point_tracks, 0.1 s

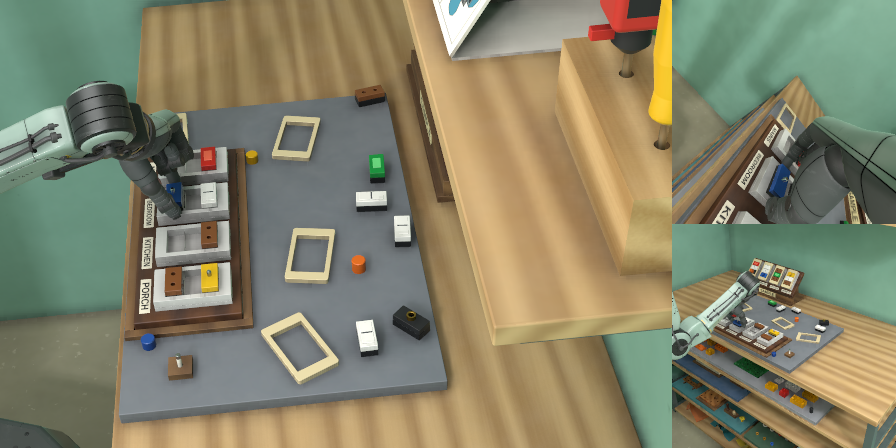R -230 -45 1538, 33 68 66, -9 -67 74, 30, tips 19 23 148, 19 91 150, 8 54 76, -13 51 68. Camera 1071, -5 -73 -68
0: (131.9, 127.6, 1.459)
1: (170.1, 202.5, 1.519)
2: (170.9, 179.3, 1.556)
3: (0.019, 0.023, 0.148)
4: (0.019, 0.091, 0.150)
5: (0.008, 0.054, 0.076)
6: (-0.013, 0.051, 0.068)

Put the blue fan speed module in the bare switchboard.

0: (131.6, 124.3, 1.455)
1: (169.9, 199.3, 1.516)
2: (170.7, 176.5, 1.552)
4: (0.020, 0.090, 0.150)
5: (0.008, 0.052, 0.086)
6: (-0.013, 0.048, 0.076)
